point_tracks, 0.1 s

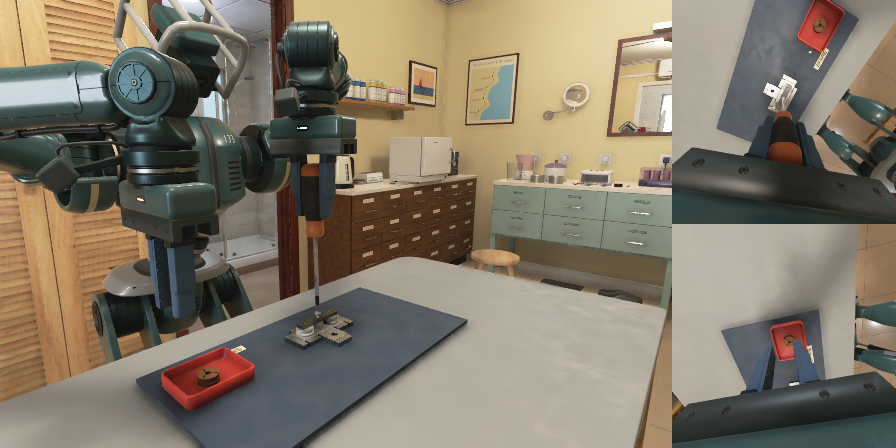R -166 78 411, 0 98 20, -75 -13 65, 26. L -31 -22 551, 1 98 18, -87 -8 49, 29. Base. Camera 279, 0 -98 -19
0: (163.5, 182.0, 0.387)
1: (185.0, 304.3, 0.395)
2: (163.4, 292.9, 0.426)
10: (311.3, 117.5, 0.530)
11: (298.4, 205.7, 0.563)
12: (328.2, 207.9, 0.539)
base: (0.000, 0.000, 0.000)

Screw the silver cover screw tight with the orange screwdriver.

0: (163.7, 182.0, 0.387)
1: (185.2, 304.2, 0.396)
2: (163.5, 292.9, 0.426)
10: (311.8, 125.3, 0.532)
11: (307.1, 213.4, 0.558)
12: (320.0, 214.2, 0.550)
